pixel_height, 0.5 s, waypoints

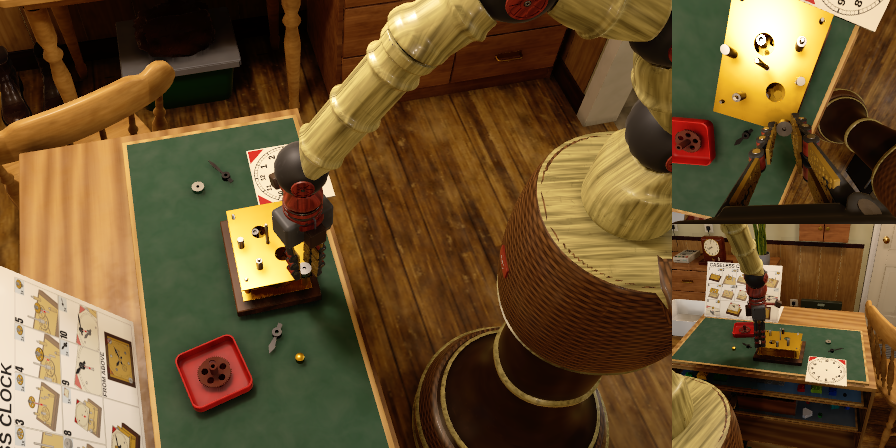R -29 1114 676, 0 100 0, 82 0 57, 23. Base. Camera 1220, 2 82 57, 100 -3 0

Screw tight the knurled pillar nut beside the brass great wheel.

R302265106500637500477 B500500500
